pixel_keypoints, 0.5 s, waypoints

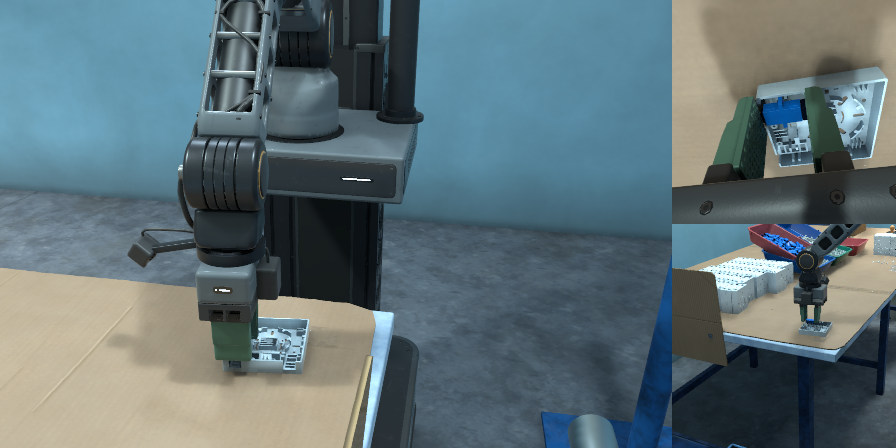R -107 123 727, -1 91 41, 6 -41 91, 31. Camera 440, 1 -91 -41

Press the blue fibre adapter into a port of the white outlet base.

R395522502397687508404655497
